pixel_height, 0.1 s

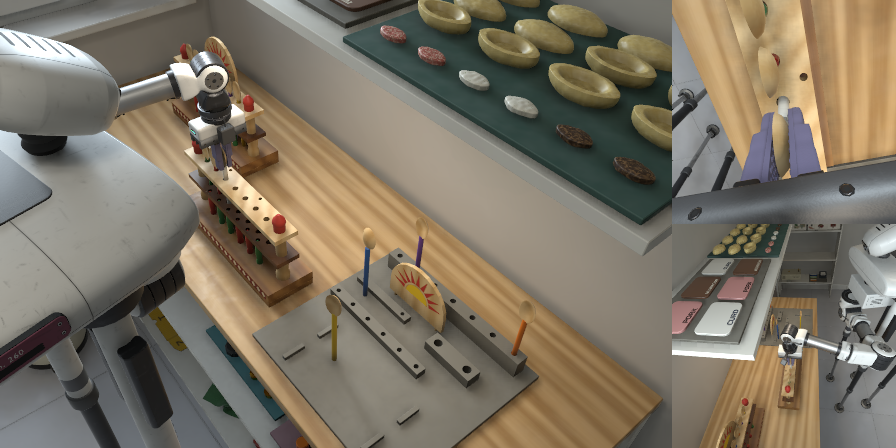R -245 868 1110, 1 100 0, 79 -1 62, 9. Base. Camera 1101, 0 69 72, 100 0 0

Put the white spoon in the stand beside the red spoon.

R224169211500500500491 B500500500
